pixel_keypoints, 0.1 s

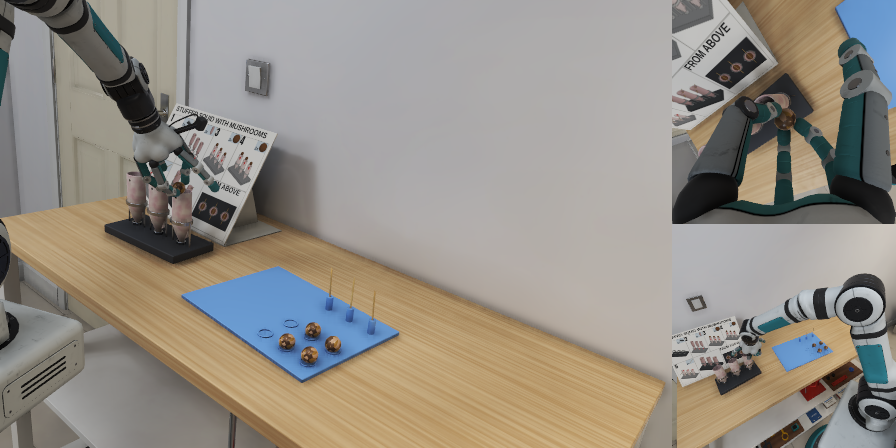R -339 -85 1242, 21 73 65, -61 62 -50, 22, tips 0 -18 147, 90 -29 145, 12 16 147, -11 15 147, -89 -29 145. Base. Camera 1372, 11 -94 -34

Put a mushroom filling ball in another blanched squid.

R309356528337418525327429531t500508496i500499500m495494497r505493496l500500500 B500500500
